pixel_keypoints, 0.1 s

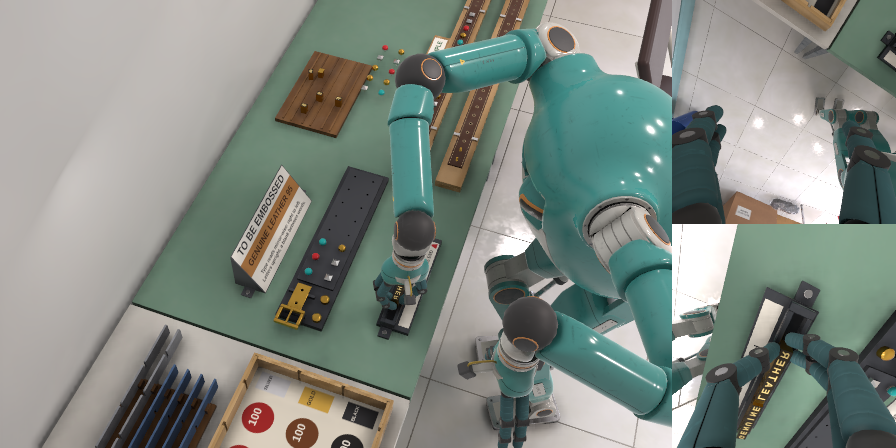R 122 150 1578, -7 59 80, -99 5 -13, 7, tips 0 -13 145, 12 10 146, -12 13 147. L 259 273 1242, 0 60 80, -9 -80 60, 126, tips 0 75 145, 12 -74 147, -12 -74 147. Base. Camera 1394, 0 -60 -80

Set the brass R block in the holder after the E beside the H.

R568561500567610500551611500t500498500i500501500m500501500 L676705500 B500500500
